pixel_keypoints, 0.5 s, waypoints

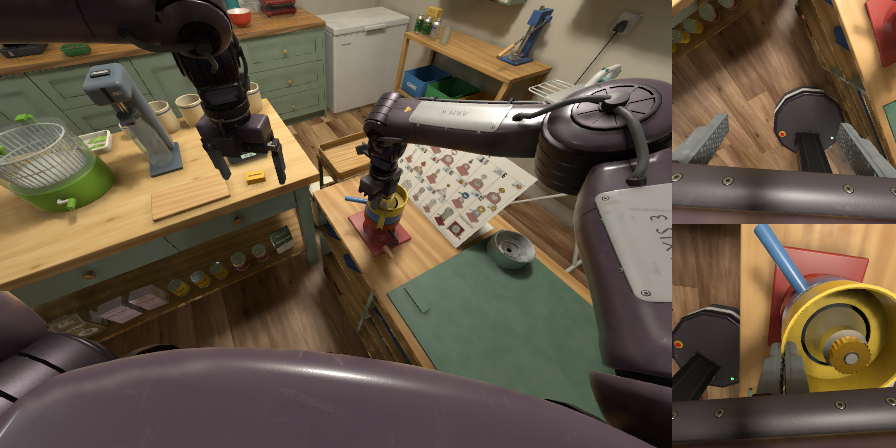R 117 -57 669, 0 59 81, 77 -51 37, 2. L -171 -102 466, 0 59 81, 99 10 -7, 110. Base. Camera 692, 0 -58 -81

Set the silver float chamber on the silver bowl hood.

R545419482534471482542462489 L396343501 B500500500
